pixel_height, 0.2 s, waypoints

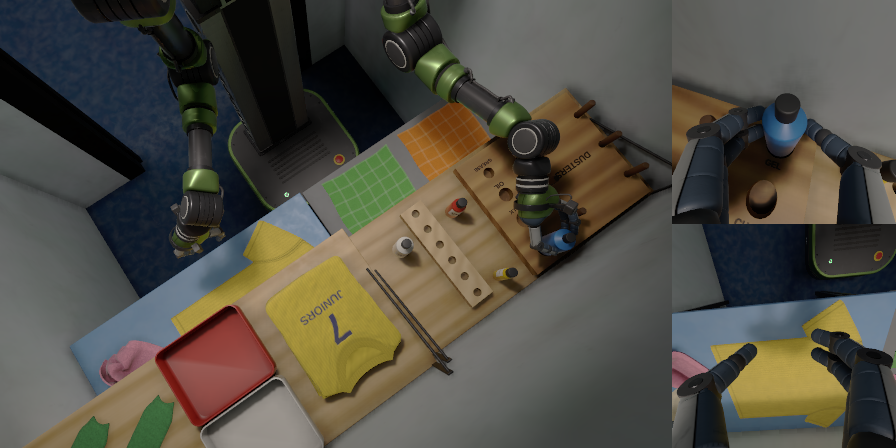R -351 1175 175, 0 100 0, 82 0 57, 60, tips 0 -39 145, 12 38 146, -12 38 146. L 472 951 149, 63 56 -53, -64 0 -76, 40, tips 0 29 145, 12 -27 146, -12 -28 147. Base. Camera 1376, 0 98 19, 100 0 0

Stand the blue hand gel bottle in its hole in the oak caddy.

R203242202500500500501t500500500i500500500m500500500 L558238420500500500485t500485496i500512497m500512497 B500500500
